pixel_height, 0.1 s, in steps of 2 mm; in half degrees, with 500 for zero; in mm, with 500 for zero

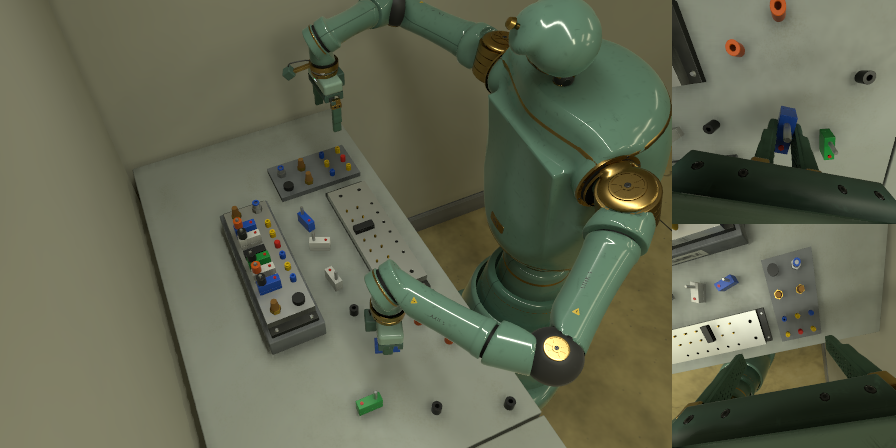R -69 887 1148, 0 100 0, -39 0 92, 110. L 49 1040 578, 0 100 0, 5 0 -100, 19. Camera 1920, -4 75 66, 100 5 0

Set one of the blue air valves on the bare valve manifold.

R327112516 L386335445500519500481
